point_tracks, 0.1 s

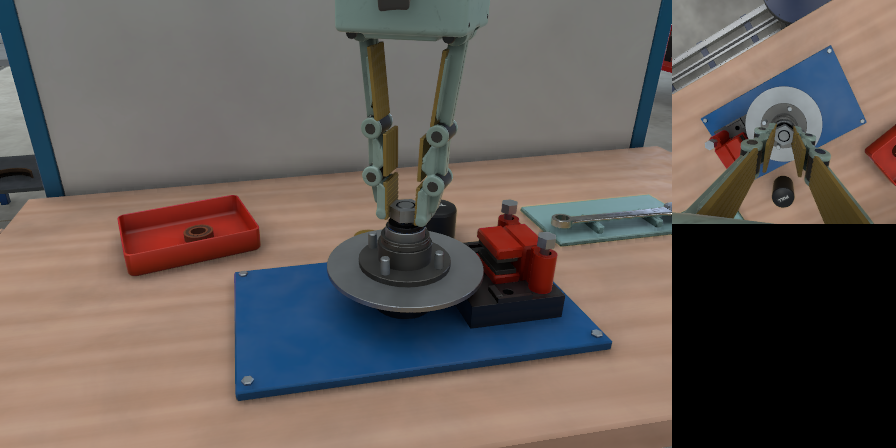R 72 -29 572, 2 90 44, -89 -18 42, 28. Camera 372, -3 -90 -44
0: (409.6, 76.7, 0.519)
1: (427.9, 198.6, 0.562)
2: (383.8, 191.1, 0.582)

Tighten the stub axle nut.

0: (408.9, 76.8, 0.518)
1: (412.5, 197.8, 0.564)
2: (397.4, 192.3, 0.578)
